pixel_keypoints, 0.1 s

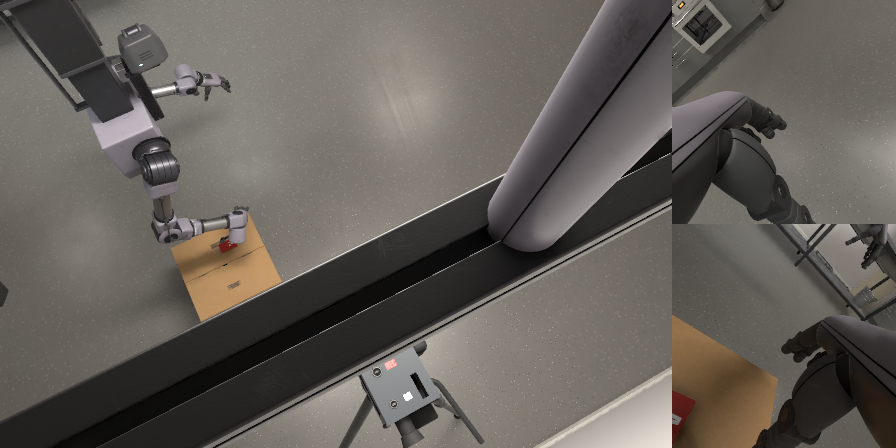R -437 -2 2471, 11 24 96, -32 -91 26, 96, tips 15 -12 123, 26 105 124, 5 106 125, -16 106 122, -40 102 103. L -565 -619 2569, 2 38 93, -89 44 -16, 96, tips 15 12 123, 26 -105 124, 5 -106 125, -16 -106 122, -40 -102 103. Base. Camera 2673, -2 -38 -93

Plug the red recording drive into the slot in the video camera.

R390498492401527490391495493t500500500i500500500m500500500r500500500l500500500 L375282500370312500392298500 B500500500
